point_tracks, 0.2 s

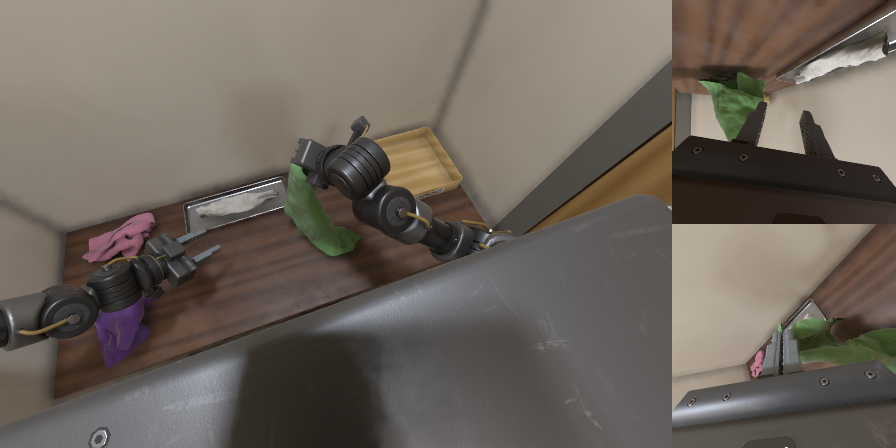R -65 -136 621, -48 -26 84, 79 29 54, 2. L -316 44 726, 51 -37 78, -70 -70 13, 45. Base. Camera 819, 0 -46 -89
0: (330.4, 163.6, 0.520)
1: (299.5, 156.5, 0.615)
2: (308.3, 160.7, 0.627)
10: (159.3, 264.1, 0.633)
11: (198.3, 231.8, 0.731)
12: (215.2, 250.3, 0.722)
base: (0.000, 0.000, 0.000)

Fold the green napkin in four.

0: (328.2, 156.7, 0.509)
1: (295.7, 148.7, 0.601)
2: (304.3, 155.1, 0.614)
10: (158.2, 267.2, 0.635)
11: (198.2, 234.2, 0.730)
12: (215.0, 252.5, 0.720)
